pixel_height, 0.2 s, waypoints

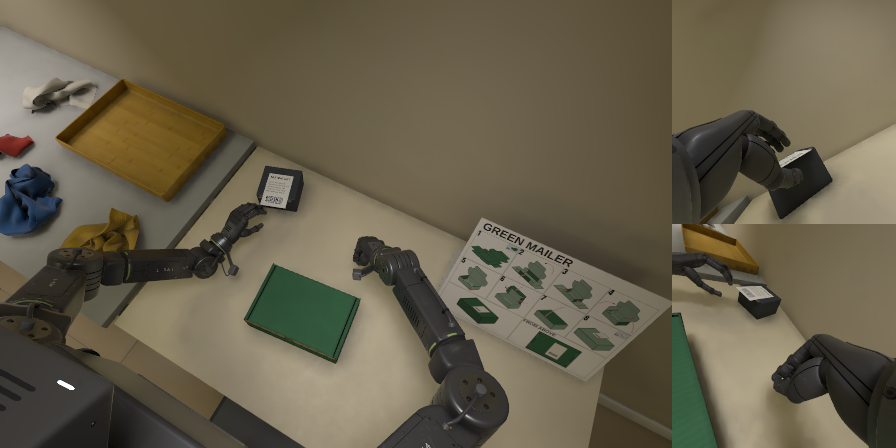R 62 900 365, -26 96 -5, -16 1 99, 0, tips 12 35 103, 18 42 105, 3 41 105, -10 42 102, -23 44 92. L -207 946 509, 63 55 55, -25 82 -52, 32, tips 13 -16 105, 17 -61 105, 4 -61 105, -10 -62 102, -23 -64 92. Base. Camera 1036, 1 89 46, 100 -1 0

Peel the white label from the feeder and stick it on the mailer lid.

R356260139500500500500t500502499i499498499m500499500r500501500l500500500 L259219092500500500499r500500500l500500500 B515500499
